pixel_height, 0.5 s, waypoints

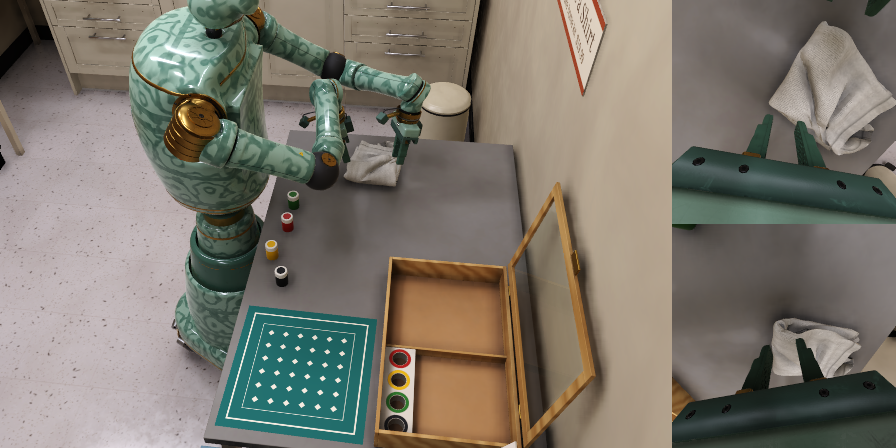R 14 1164 1399, 24 97 -5, -15 9 99, 34. L 168 1174 1398, -16 97 -17, -22 13 97, 31. Base. Camera 1261, -1 72 69, 100 1 0

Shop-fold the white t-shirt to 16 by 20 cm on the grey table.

R343165062508549497500 L395169053516557499500
